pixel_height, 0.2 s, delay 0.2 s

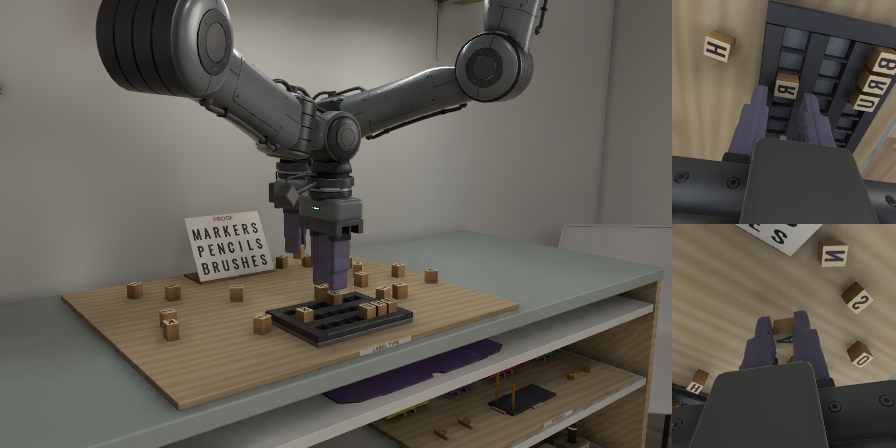R -73 229 1081, 0 100 0, 24 0 97, 19. L -8 234 864, 0 100 0, 61 0 -79, 29. Base. Camera 296, 0 17 98, 100 0 0

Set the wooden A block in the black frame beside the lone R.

R308246077500579500490 L282279069499504500500 B500500500
